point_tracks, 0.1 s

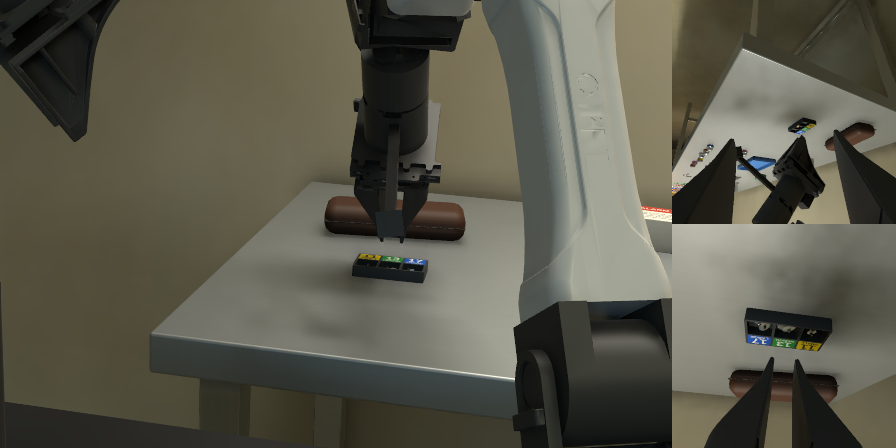R 53 6 1052, 5 60 80, -99 -8 12, 15. L -216 -83 883, 53 73 43, -41 -22 88, 75. Camera 332, 5 -96 -27
0: (389.7, 145.9, 0.956)
1: (409.9, 231.2, 1.050)
2: (372.4, 228.3, 1.054)
10: (-43.0, -6.8, 0.831)
11: (49.4, 109.4, 0.925)
12: (72.7, 126.3, 0.841)

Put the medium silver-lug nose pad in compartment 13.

0: (402.4, 107.6, 0.935)
1: (438.7, 201.8, 1.027)
2: (354.3, 197.3, 1.031)
10: (-43.1, -6.9, 0.831)
11: (49.2, 109.2, 0.925)
12: (72.7, 126.2, 0.841)
